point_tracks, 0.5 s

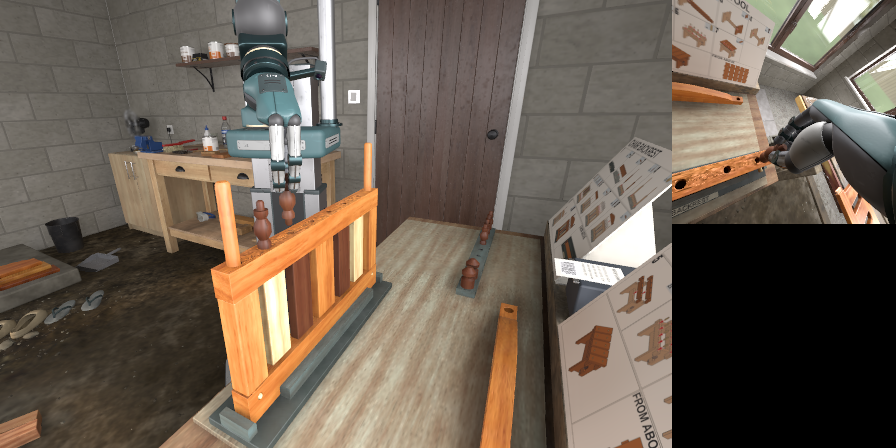R -65 -59 438, 2 94 34, 21 33 -92, 10, tips 16 33 124, 21 59 126, 4 58 125. Base. Camera 1199, -2 -94 -34
0: (279.3, 82.1, 0.397)
1: (285.7, 177.1, 0.451)
2: (287.4, 181.7, 0.424)
3: (0.016, 0.033, 0.124)
4: (0.021, 0.059, 0.126)
5: (0.004, 0.058, 0.125)
base: (0.000, 0.000, 0.000)

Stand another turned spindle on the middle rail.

0: (281.2, 97.2, 0.406)
1: (286.8, 189.8, 0.454)
2: (288.2, 193.1, 0.435)
3: (0.016, 0.042, 0.122)
4: (0.021, 0.053, 0.123)
5: (0.004, 0.054, 0.123)
